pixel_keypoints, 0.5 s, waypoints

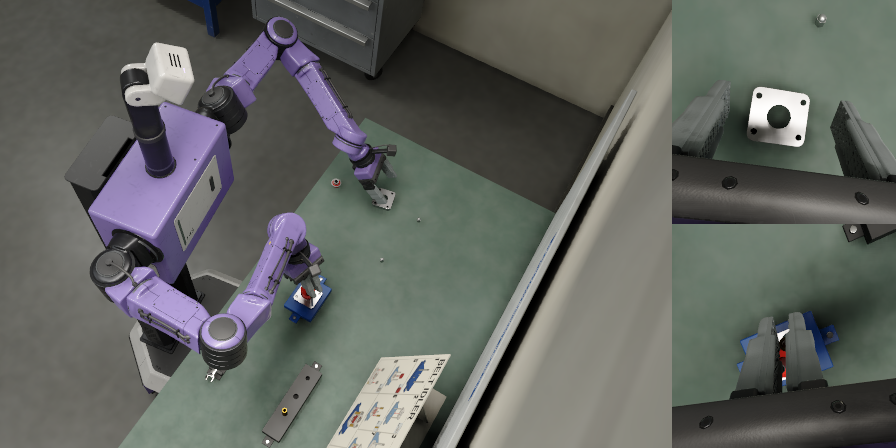R -56 165 1786, 29 73 63, -70 60 -38, 11. L 143 -105 2023, 51 58 63, -33 81 -48, 85. Base. Camera 1775, 4 -49 -87

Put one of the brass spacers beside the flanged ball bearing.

R462559521479602519474610522 L529404500 B500500500
